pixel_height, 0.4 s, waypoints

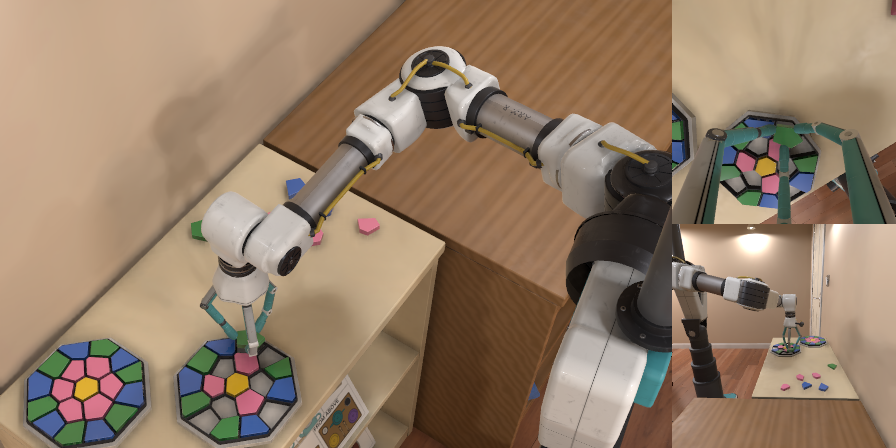R -134 1376 861, -1 100 -1, 98 1 -22, 29, tips 0 -20 199, 20 12 199, -17 10 199. Base. Camera 1418, 1 78 62, 100 -1 0

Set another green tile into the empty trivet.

R246338037502500500485t500509497i486492495m514494495 B500500500
